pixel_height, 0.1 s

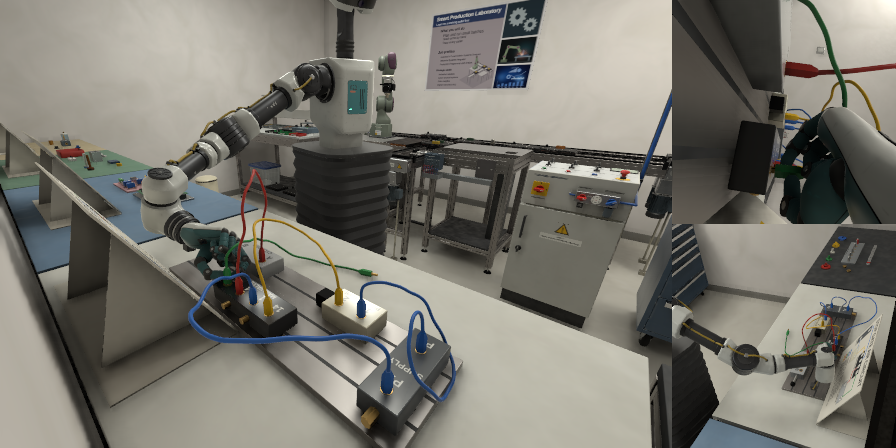R -206 328 509, 34 51 -79, 94 -17 30, 0, tips 8 38 105, 18 58 110, 6 45 63, -10 43 56, -22 42 51. Base. Camera 385, 0 38 92, 100 0 0

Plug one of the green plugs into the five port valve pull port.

R229285043501500501500t513525482i507472477m500500500r500500500l500501500 B500500500
